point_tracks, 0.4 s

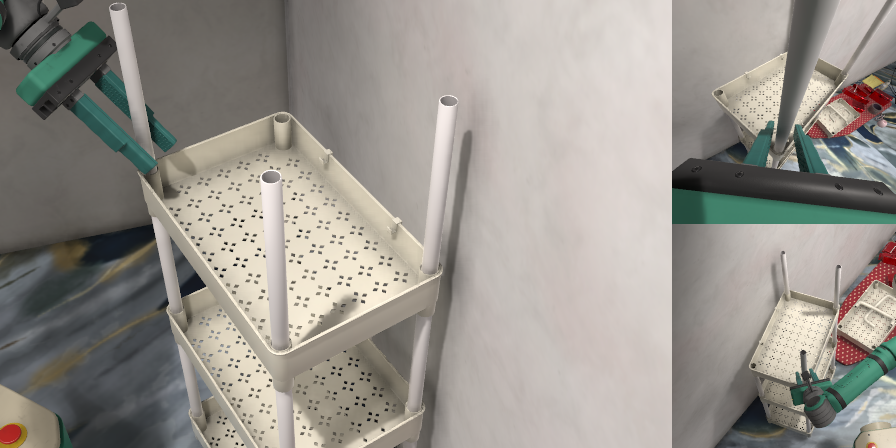R -227 -91 1095, 68 68 26, -39 64 -66, 37. Camera 1368, 0 -71 -70
0: (81.3, 80.7, 1.063)
1: (165.5, 137.1, 1.114)
2: (141.8, 163.6, 1.076)

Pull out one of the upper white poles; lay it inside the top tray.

0: (78.0, 81.5, 1.086)
1: (161.0, 139.3, 1.122)
2: (132.9, 164.2, 1.087)
